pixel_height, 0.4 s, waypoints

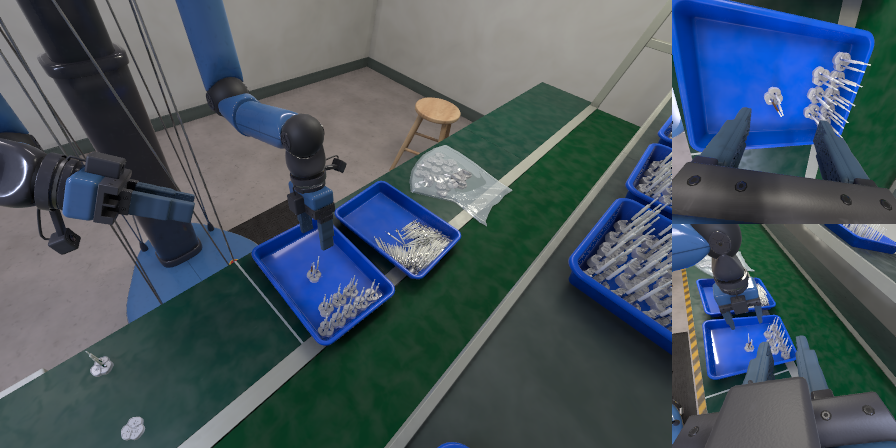R -185 340 314, 90 39 18, 35 -43 -83, 28. L 8 536 439, 16 96 -22, 57 -27 -77, 70. Camera 678, 7 75 66, 100 -10 0

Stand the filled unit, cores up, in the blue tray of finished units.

R183206338500500500500 L315231148498499496500
